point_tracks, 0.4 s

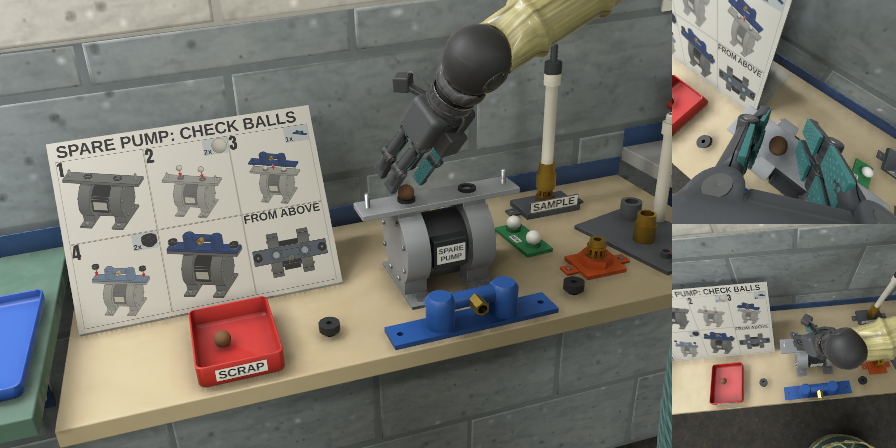R 103 -82 1054, -32 54 78, 81 -26 52, 44. Camera 1406, -8 -89 -45
0: (437.3, 116.7, 0.961)
1: (386.2, 173.7, 1.037)
2: (418.6, 164.2, 1.071)

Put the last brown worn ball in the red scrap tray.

0: (437.0, 124.7, 0.966)
1: (386.1, 180.8, 1.042)
2: (418.4, 171.2, 1.076)
